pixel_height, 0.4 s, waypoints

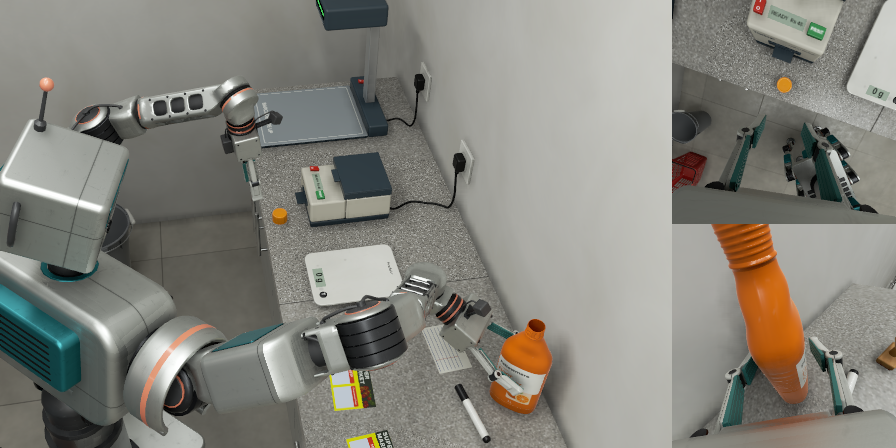R 408 1262 897, 77 49 -41, -47 0 -88, 84. L -172 1214 1399, 9 99 5, 32 2 -95, 62. Camera 1364, 2 69 72, 100 -3 0

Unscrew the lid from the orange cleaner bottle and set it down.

R512363112501500501508 L252183152500499500500
